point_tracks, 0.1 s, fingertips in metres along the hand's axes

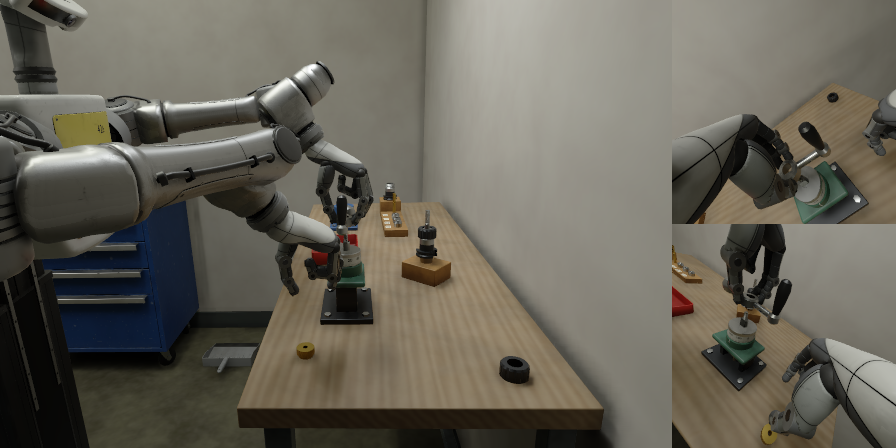R -40 99 727, -1 89 45, 97 -9 20, 28, tips 14 21 133, 16 84 135, 7 47 80, -11 44 71. L 17 -15 844, 3 96 28, -100 1 7, 23, tips 15 -30 134, 26 -70 135, 7 -68 135, -11 -47 60. Camera 413, -3 -96 -28
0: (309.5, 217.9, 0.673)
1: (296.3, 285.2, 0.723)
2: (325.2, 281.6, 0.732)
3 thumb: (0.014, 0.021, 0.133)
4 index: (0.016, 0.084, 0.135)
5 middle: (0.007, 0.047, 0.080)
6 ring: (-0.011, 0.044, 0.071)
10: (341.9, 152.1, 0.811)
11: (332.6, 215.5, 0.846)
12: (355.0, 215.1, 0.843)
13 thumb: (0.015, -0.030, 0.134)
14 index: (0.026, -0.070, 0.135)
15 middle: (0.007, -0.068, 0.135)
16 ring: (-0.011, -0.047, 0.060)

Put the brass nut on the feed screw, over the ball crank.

0: (300.6, 224.6, 0.676)
1: (289.1, 297.2, 0.708)
2: (317.9, 293.3, 0.719)
3 thumb: (0.014, 0.021, 0.134)
4 index: (0.016, 0.080, 0.135)
5 middle: (0.007, 0.047, 0.081)
6 ring: (-0.011, 0.043, 0.071)
10: (341.9, 151.3, 0.811)
11: (336.5, 214.7, 0.845)
12: (350.9, 214.5, 0.843)
13 thumb: (0.016, -0.052, 0.127)
14 index: (0.023, -0.056, 0.131)
15 middle: (0.007, -0.060, 0.132)
16 ring: (-0.011, -0.046, 0.061)
